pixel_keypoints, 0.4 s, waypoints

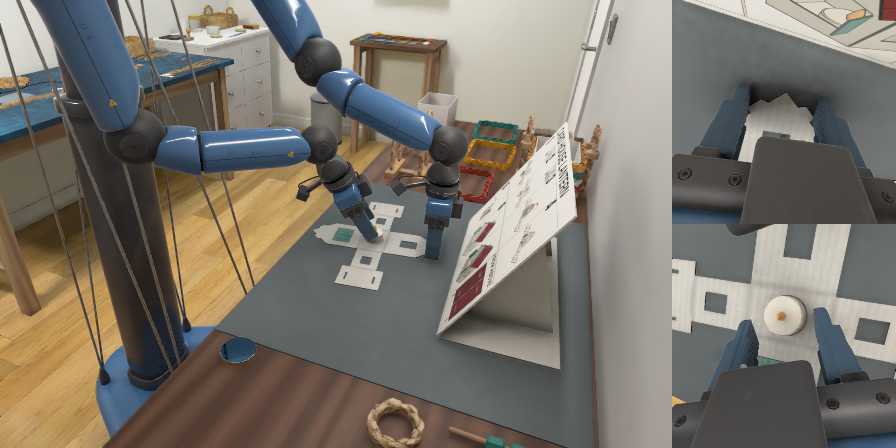R 69 1 1051, 46 68 57, 7 62 -78, 52. L 208 44 1044, -2 87 50, -25 48 -84, 59. Base. Camera 568, 2 -87 -50

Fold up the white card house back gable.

R510442452528485459528504494 L603456501594544503597518498 B500500500
